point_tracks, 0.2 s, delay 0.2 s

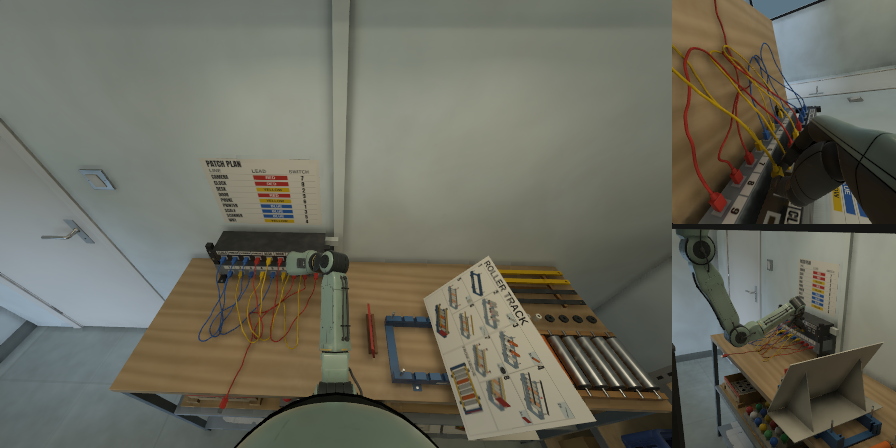R -133 163 919, -3 11 99, -100 1 -3, 2, tips 21 42 149, 21 71 151, 8 54 75, -14 52 67. Base. Head 0 41. Camera 901, 0 -75 -66
0: (297.0, 266.9, 0.800)
1: (303.9, 264.5, 0.919)
2: (298.4, 264.6, 0.919)
3: (0.021, 0.042, 0.149)
4: (0.021, 0.071, 0.151)
5: (0.008, 0.054, 0.075)
6: (-0.014, 0.052, 0.067)
base: (0.000, 0.000, 0.000)
head: (0.004, 0.722)

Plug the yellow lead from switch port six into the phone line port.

0: (298.7, 264.6, 0.807)
1: (304.2, 262.7, 0.927)
2: (299.1, 262.9, 0.926)
3: (0.023, 0.059, 0.143)
4: (0.024, 0.053, 0.145)
